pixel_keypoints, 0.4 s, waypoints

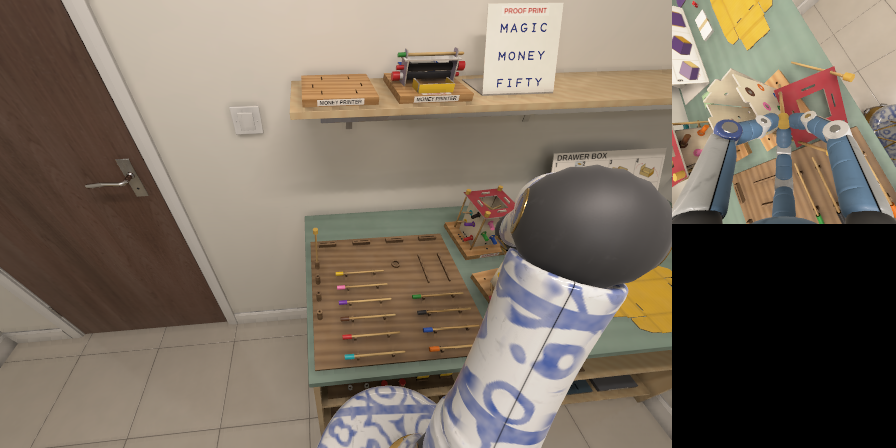R 476 139 690, 57 50 65, -67 74 2, 8, tips 0 -15 146, 12 7 146, -7 4 145. Base. Head -2 43. Camera 1563, 0 -73 -68

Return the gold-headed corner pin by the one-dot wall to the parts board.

R704525450706564459698570463t500510495i488490493m509494494 B500500500 E500500
